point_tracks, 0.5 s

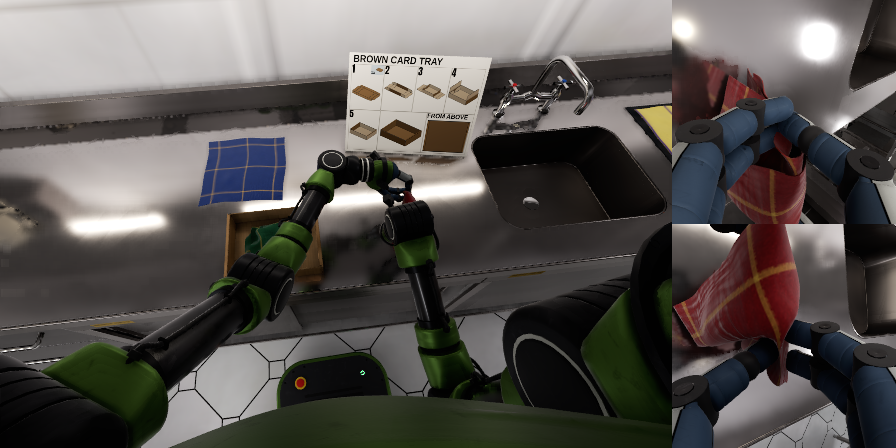R 213 -6 797, 56 -15 81, 70 -43 -57, 1, tips 0 -11 145, 12 7 146, -12 6 146. L 196 -89 856, 70 34 62, 71 -43 -56, 0, tips 0 5 146, 12 -3 146, -12 -7 149. Base. Camera 813, 0 -48 -88
0: (398.2, 228.2, 0.700)
1: (412.8, 222.3, 0.803)
2: (419.5, 218.9, 0.792)
3: (0.000, -0.011, 0.145)
4: (0.012, 0.007, 0.146)
5: (-0.012, 0.006, 0.146)
10: (378.3, 172.5, 0.781)
11: (407.5, 189.5, 0.851)
12: (401.6, 193.0, 0.862)
13: (0.000, 0.005, 0.146)
14: (0.012, -0.003, 0.146)
15: (-0.012, -0.007, 0.149)
base: (0.000, 0.000, 0.000)

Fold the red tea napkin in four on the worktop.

0: (378.3, 236.3, 0.726)
1: (398.1, 228.8, 0.824)
2: (403.9, 225.5, 0.811)
3: (0.000, -0.001, 0.141)
4: (0.012, 0.001, 0.143)
5: (-0.012, -0.001, 0.143)
10: (361.7, 182.2, 0.808)
11: (394.0, 196.1, 0.871)
12: (388.6, 199.7, 0.883)
13: (0.000, -0.006, 0.141)
14: (0.012, 0.002, 0.143)
15: (-0.012, 0.005, 0.143)
